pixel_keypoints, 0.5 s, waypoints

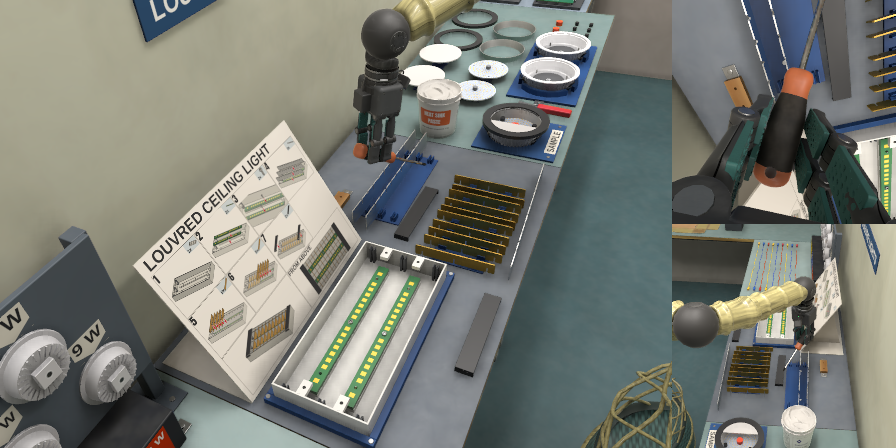R 77 -154 1137, -5 80 60, 50 54 -68, 32. Camera 812, -8 -75 -66

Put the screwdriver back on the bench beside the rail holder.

R521321629530375628537379651
